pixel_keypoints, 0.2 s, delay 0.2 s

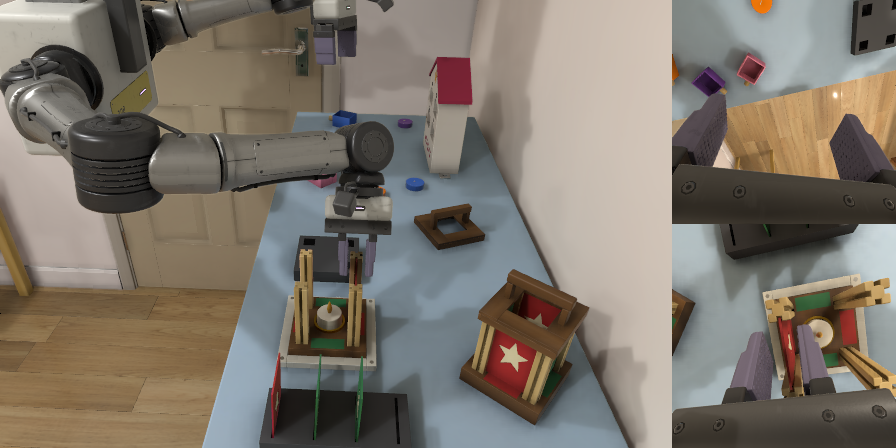R 30 62 765, -4 100 6, -100 -4 4, 26. L 2 -343 1048, 4 90 43, -40 41 -82, 94. Base. Camera 617, 1 -83 -55

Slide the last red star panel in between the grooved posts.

R507434437521565436488563436 L498151500 B500500500
